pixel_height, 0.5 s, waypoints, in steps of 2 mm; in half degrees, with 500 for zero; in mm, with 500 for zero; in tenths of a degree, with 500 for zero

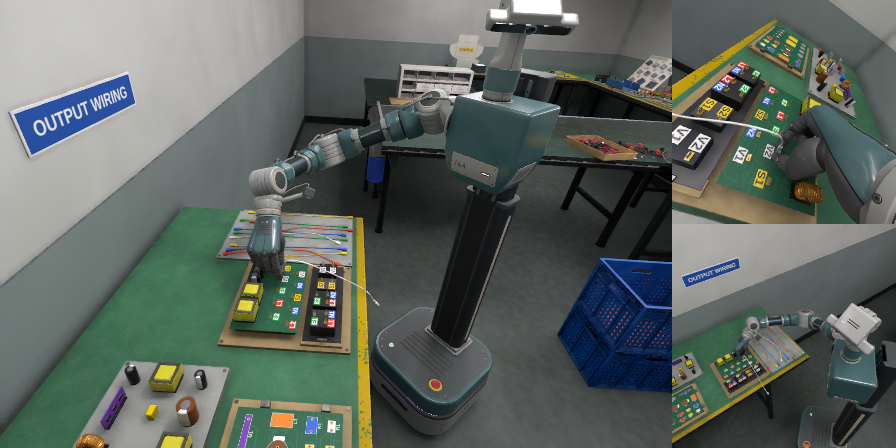R -111 576 668, 17 98 -8, -11 -6 -99, 0, tips 18 36 124, 19 55 125, 7 45 63, -10 43 56, -21 41 51. Base. Camera 1425, 3 54 84, 100 -5 0

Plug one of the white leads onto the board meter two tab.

R278275418501500500500t502529488i502474487m500500500r500500500l500500501 B500500500
